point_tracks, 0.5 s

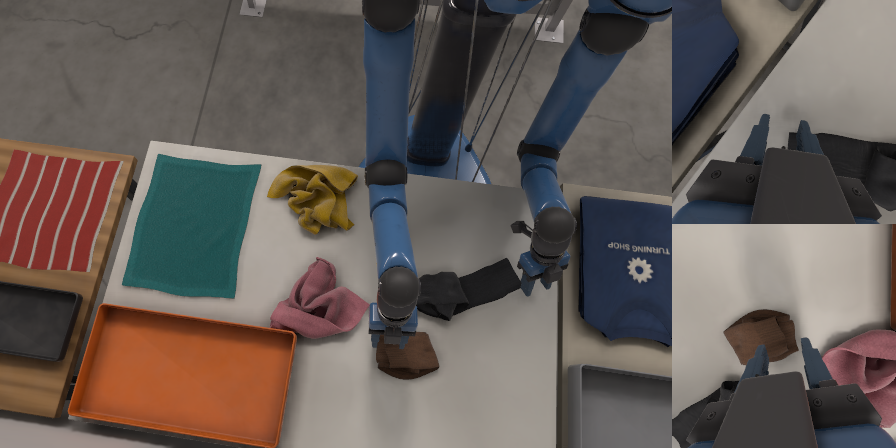R 115 254 1077, -1 62 78, -100 -5 3, 48. L 474 146 1165, 14 64 75, -95 31 -9, 40. Base. Camera 2039, -1 -32 -95
0: (392.7, 313.0, 0.983)
1: (402.9, 340.1, 1.076)
2: (371.8, 338.4, 1.078)
10: (544.4, 254.4, 1.075)
11: (523.5, 288.7, 1.162)
12: (546.7, 280.5, 1.168)
base: (0.000, 0.000, 0.000)

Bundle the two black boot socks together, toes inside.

0: (392.7, 313.0, 0.983)
1: (402.9, 340.1, 1.076)
2: (371.9, 338.4, 1.078)
10: (528.4, 246.4, 1.085)
11: (511.0, 281.6, 1.171)
12: (531.8, 274.0, 1.176)
